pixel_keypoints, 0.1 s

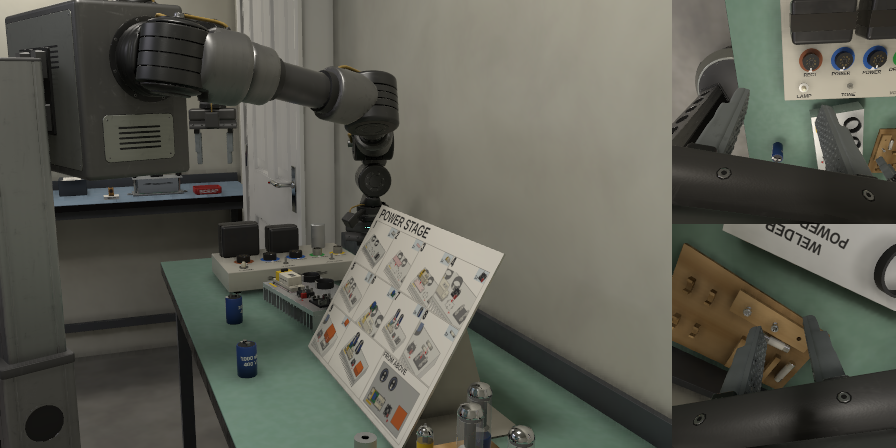R 80 108 1572, 1 98 19, -91 -7 40, 34. L -293 -158 1732, 1 98 20, 100 -3 8, 60. Base. Camera 490, -1 -98 -19

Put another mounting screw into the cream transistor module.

R543506506554587504533582508 L377327500 B500500500
